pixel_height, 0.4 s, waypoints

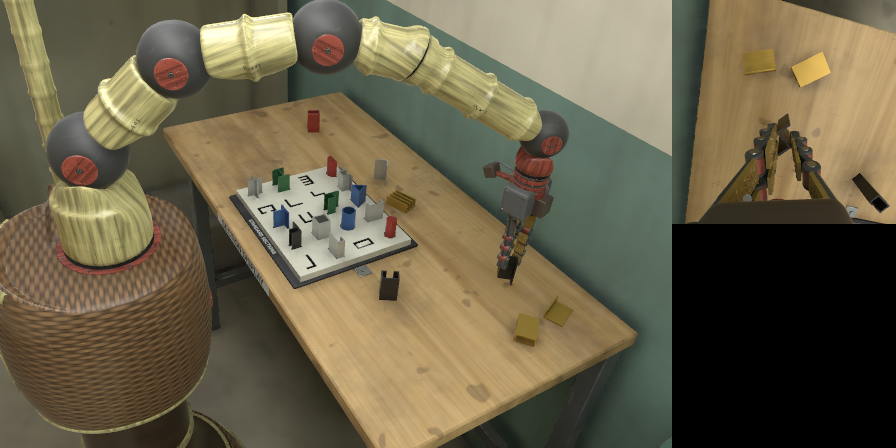R 378 772 916, -1 100 0, -70 0 -72, 17. Base. Camera 876, 3 61 79, 100 -4 0

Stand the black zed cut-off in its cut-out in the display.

R482224146500489500492 B500500500
